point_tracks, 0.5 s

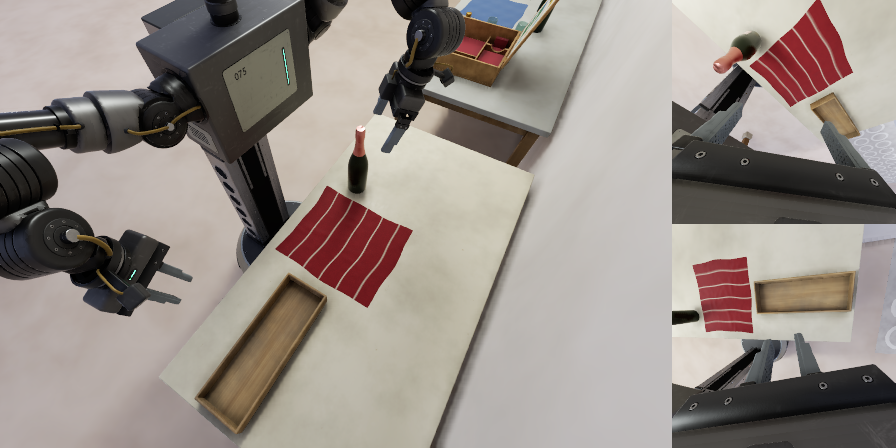R -272 109 527, 30 41 86, -36 88 -30, 29. L 105 -214 682, -30 50 81, 8 86 -50, 110. Base. Camera 884, -2 -51 -86
0: (112.3, 266.1, 0.424)
1: (183.9, 273.2, 0.535)
2: (169.2, 300.4, 0.520)
10: (408.6, 79.0, 0.585)
11: (386.8, 148.2, 0.649)
12: (377.7, 107.1, 0.715)
base: (0.000, 0.000, 0.000)

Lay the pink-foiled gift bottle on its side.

0: (164.1, 260.9, 0.535)
1: (221.5, 255.0, 0.641)
2: (216.9, 278.8, 0.633)
10: (428.3, 92.0, 0.696)
11: (408.7, 149.4, 0.767)
12: (373.6, 111.1, 0.767)
base: (0.000, 0.000, 0.001)
